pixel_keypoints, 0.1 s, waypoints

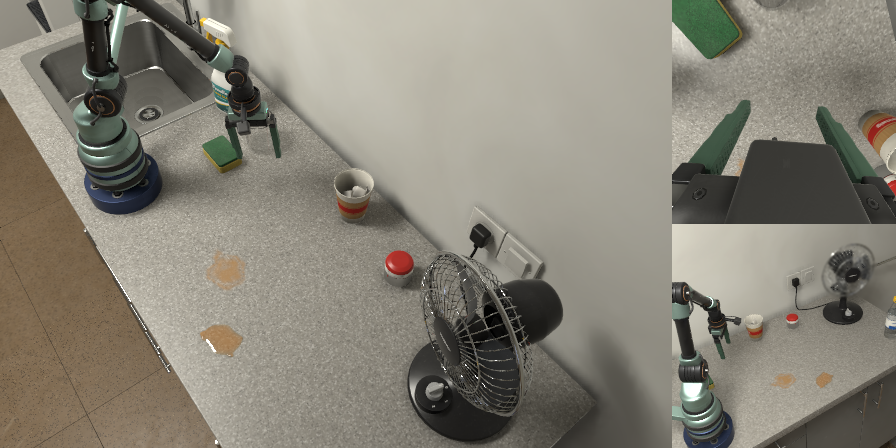R -180 -166 1332, 8 61 79, 100 -1 -9, 80. Camera 1081, 1 -61 -79

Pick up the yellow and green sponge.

R405332514392392509434387517
